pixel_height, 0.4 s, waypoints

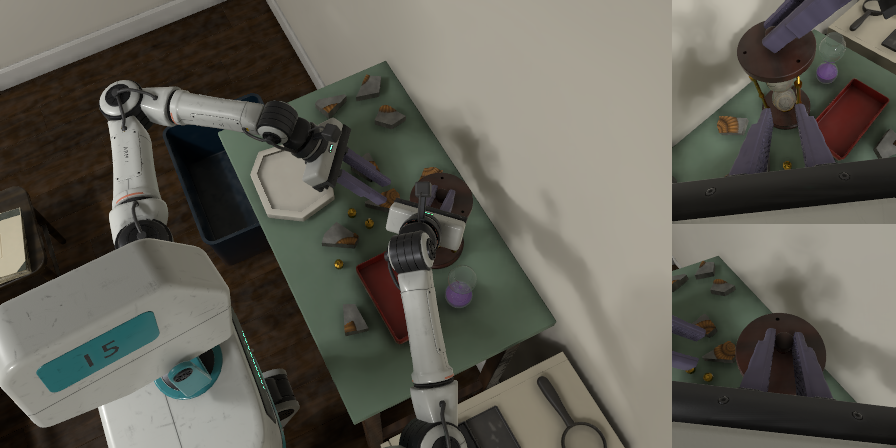R 110 1142 617, 27 63 73, 94 0 -35, 22. L -6 1166 648, 69 70 -17, -24 0 -97, 30. Base. Camera 1370, -7 89 44, 100 8 0

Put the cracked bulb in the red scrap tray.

R465223245500514501478 L408200201500450500540 B500500500
